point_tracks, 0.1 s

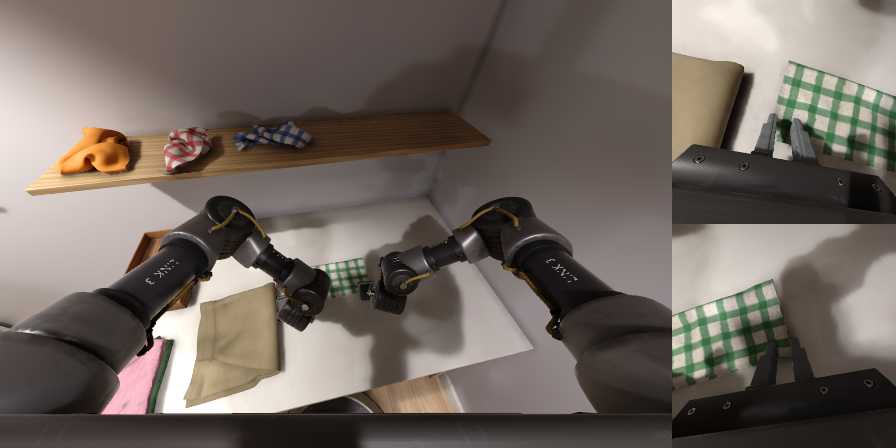R 117 208 771, -6 11 99, 99 -8 7, 20. L -128 237 748, -16 12 98, 96 -21 18, 20. Base. Head 0 48. Camera 1528, 0 -67 -74
0: (378.0, 289.9, 0.652)
1: (363.4, 283.9, 0.769)
2: (374.7, 282.8, 0.772)
10: (296.4, 301.8, 0.631)
11: (302.8, 292.2, 0.752)
12: (290.8, 295.4, 0.745)
base: (0.000, 0.000, 0.000)
head: (-0.001, 0.837)

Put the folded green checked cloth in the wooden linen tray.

0: (382.2, 285.1, 0.639)
1: (365.6, 280.7, 0.755)
2: (378.0, 279.1, 0.760)
10: (296.6, 298.1, 0.621)
11: (304.9, 289.8, 0.743)
12: (289.4, 293.8, 0.734)
head: (-0.003, 0.838)
